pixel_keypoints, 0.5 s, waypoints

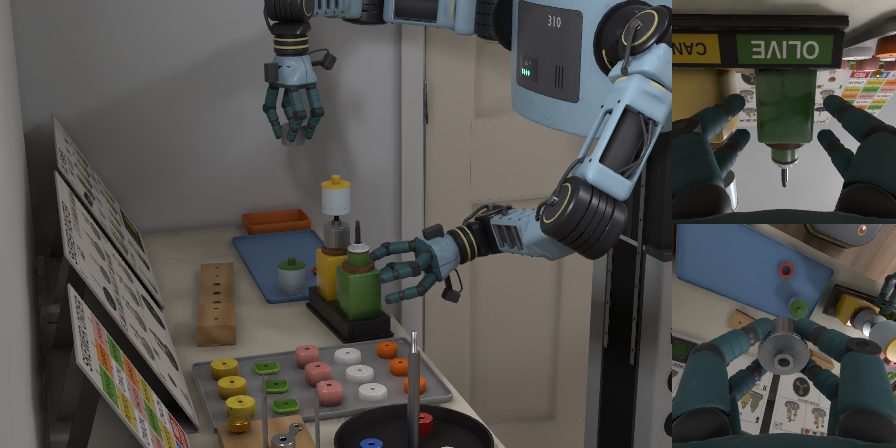R -73 -161 1936, 2 96 29, 62 22 -75, 17, tips 20 -16 129, 19 17 130, -19 17 130, -19 -18 130. L 69 87 1779, -90 36 -26, 36 27 -89, 67, tips 18 42 131, 19 -41 131, -19 -41 131, -19 41 131. Base. Camera 1521, -2 -95 -30

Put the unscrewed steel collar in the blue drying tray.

R441302544440399541446402547t499524487i502461473m502462475r502540473 L606454488568545495541521496t500501500i500500500m500500500r500501500 B500500500
